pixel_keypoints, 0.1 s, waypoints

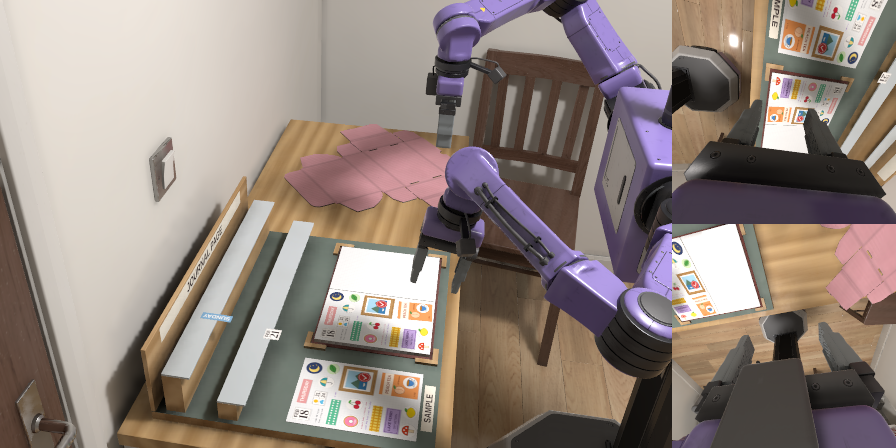R 221 -190 1450, -2 84 55, 18 -54 82, 94. L 168 92 1211, -19 81 56, -97 -25 4, 60. Base. Camera 919, 2 -84 -55

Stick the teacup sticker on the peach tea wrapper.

done
